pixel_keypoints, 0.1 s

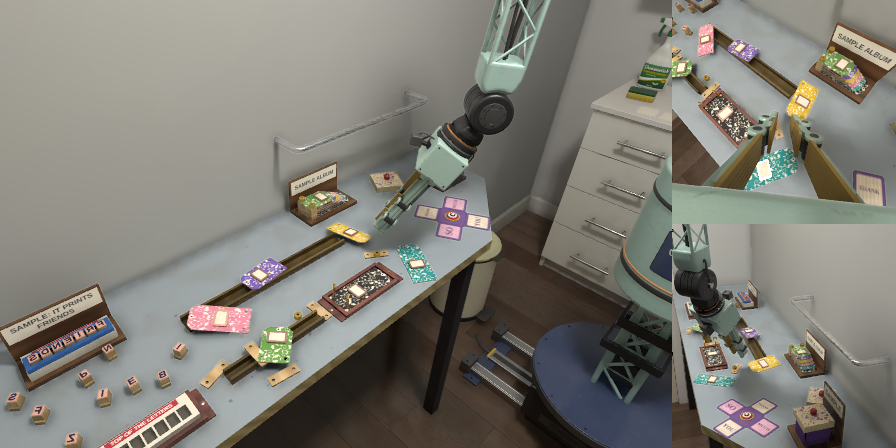R 117 -12 1083, -55 65 52, 22 -48 85, 25. Camera 726, 1 -81 -59

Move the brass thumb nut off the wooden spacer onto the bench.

R575454497544514496543499495
